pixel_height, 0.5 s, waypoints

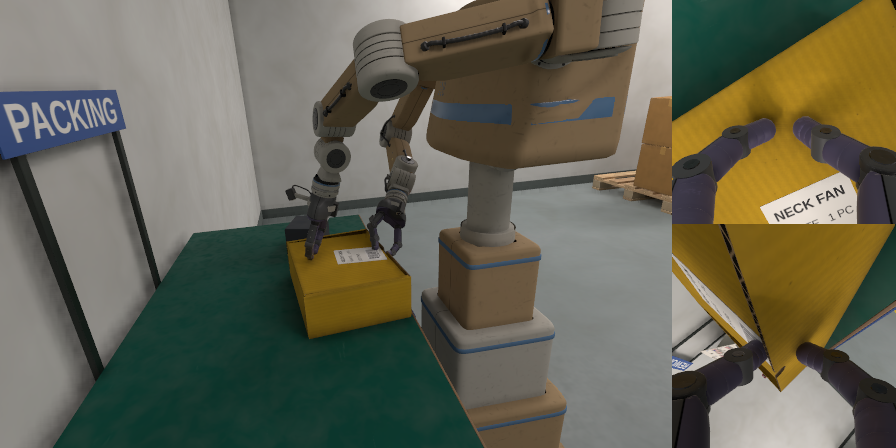R 82 388 840, -34 49 -80, 71 70 13, 19, tips 0 -19 147, 0 16 147. L -82 363 795, -27 96 7, 26 1 96, 12, tips 0 15 146, 0 -14 146. Base. Camera 475, -3 35 94, 100 8 0

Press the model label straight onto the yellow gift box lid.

R379246090503500498481t500510497i500491497 L312247121500497500540t500523501i500481501 B500500500
